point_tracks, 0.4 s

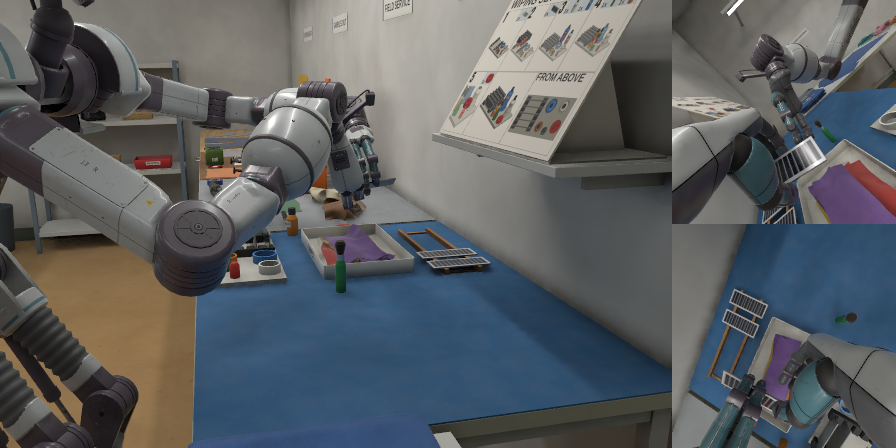R 31 -94 1418, 5 19 98, 23 95 -20, 27, tips 21 34 153, 29 82 154, 6 82 154. L 75 -97 1483, 23 95 -20, -4 22 97, 48, tips 22 -24 153, 30 -92 154, 6 -92 155. Base. Camera 455, -2 -97 -25
0: (346.8, 167.3, 1.300)
1: (346.2, 172.4, 1.423)
2: (351.0, 191.7, 1.413)
3: (0.021, 0.034, 0.153)
4: (0.029, 0.082, 0.154)
5: (0.006, 0.082, 0.154)
10: (354.4, 136.5, 1.507)
11: (364.9, 186.5, 1.516)
12: (367.5, 178.4, 1.450)
13: (0.022, -0.024, 0.153)
14: (0.030, -0.092, 0.154)
15: (0.006, -0.092, 0.155)
base: (0.000, 0.000, 0.000)

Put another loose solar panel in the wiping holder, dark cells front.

0: (346.9, 169.5, 1.318)
1: (346.6, 173.8, 1.440)
2: (350.7, 193.2, 1.431)
10: (354.4, 136.5, 1.507)
11: (365.2, 185.6, 1.509)
12: (367.3, 179.4, 1.457)
13: (0.022, -0.029, 0.152)
14: (0.030, -0.089, 0.154)
15: (0.006, -0.089, 0.154)
